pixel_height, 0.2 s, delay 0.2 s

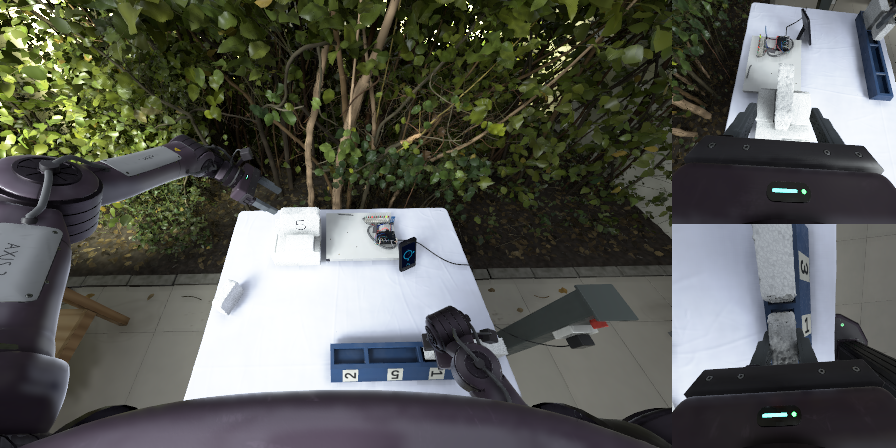R 271 703 140, 25 97 1, 2 0 -100, 31. L -187 543 524, 71 70 1, 2 0 -100, 77. Base. Camera 804, 0 78 62, 100 0 0

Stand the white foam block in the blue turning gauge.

R439349099500500500494 L274199260 B500500500
